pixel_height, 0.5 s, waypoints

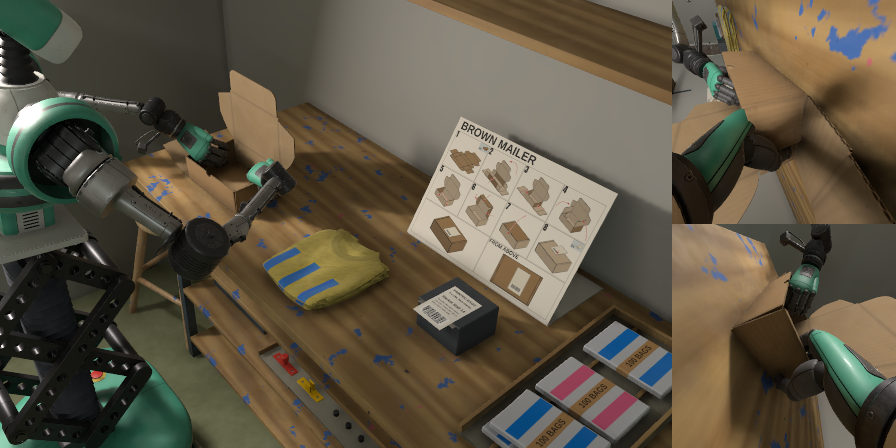R -171 1035 1605, 19 85 50, -67 -26 70, 19, tips 14 35 122, 21 70 125, 4 69 126, -13 68 122, -28 67 109. L -315 1036 1774, 59 63 51, -54 -16 83, 0, tips 12 -40 124, 21 -53 125, 5 -50 125, -11 -47 120, -27 -49 110. Base. Camera 1060, 0 58 82, 100 0 0

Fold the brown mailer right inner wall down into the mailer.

R268193022500501500481t505519494i499484496m500489497r501493498l500497500 L219161015502501499500t499461477i498522489m499513492r500502499l499499500 B500500500
